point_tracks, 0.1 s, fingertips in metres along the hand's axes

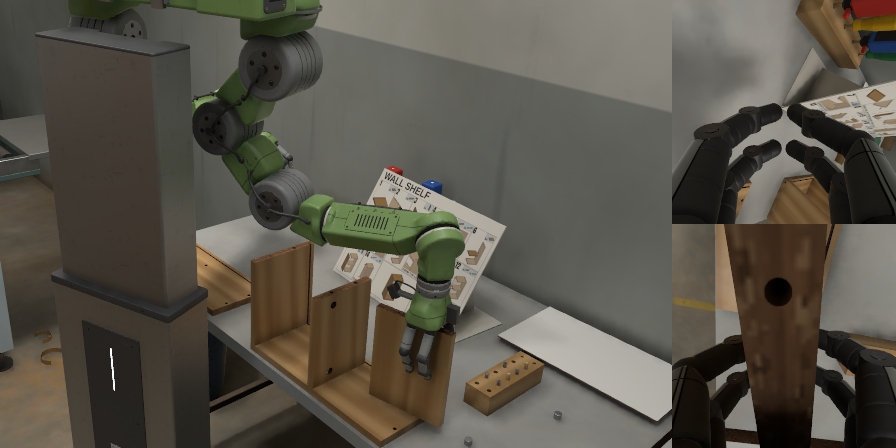R 164 254 1342, -3 92 40, 59 -30 75, 34, tips 18 -25 147, 18 25 146, -18 25 147, -18 -25 146. L -136 -115 1969, 60 79 13, 74 -49 -47, 3, tips 19 10 147, 18 -10 147, -18 -9 146, -18 10 147. Base. Camera 909, 5 -91 -41
0: (430.4, 304.7, 1.294)
1: (417.3, 368.6, 1.322)
2: (432.1, 355.4, 1.362)
3 thumb: (0.018, -0.025, 0.147)
4 index: (0.018, 0.025, 0.146)
5 middle: (-0.018, 0.025, 0.147)
6 ring: (-0.018, -0.025, 0.146)
10: (256.7, 144.2, 1.953)
11: (287.4, 177.8, 1.963)
12: (281.3, 182.3, 1.974)
13 thumb: (0.019, 0.010, 0.147)
14 index: (0.018, -0.010, 0.147)
15 middle: (-0.018, -0.009, 0.146)
16 ring: (-0.018, 0.010, 0.147)
base: (0.000, 0.000, 0.000)

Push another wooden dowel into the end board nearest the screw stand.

0: (427.8, 315.1, 1.304)
1: (413.5, 377.8, 1.333)
2: (428.4, 364.5, 1.374)
5 middle: (-0.018, 0.024, 0.147)
10: (257.4, 144.0, 1.952)
11: (287.9, 177.7, 1.963)
12: (281.8, 182.2, 1.974)
14 index: (0.018, -0.009, 0.147)
15 middle: (-0.018, -0.009, 0.147)
16 ring: (-0.018, 0.009, 0.146)
